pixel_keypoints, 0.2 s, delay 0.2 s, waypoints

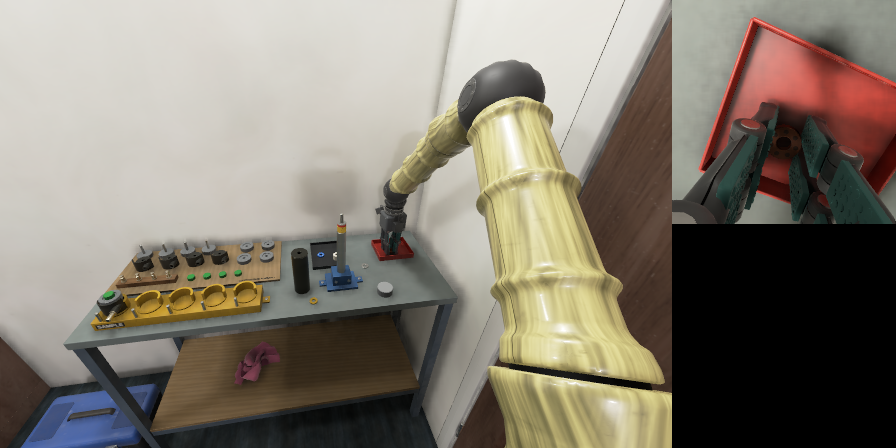R 202 86 1008, 0 86 51, 96 -14 24, 21. Head -25 31. Camera 617, 0 -86 -51

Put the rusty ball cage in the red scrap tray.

R556494502548536504555534502 E501500
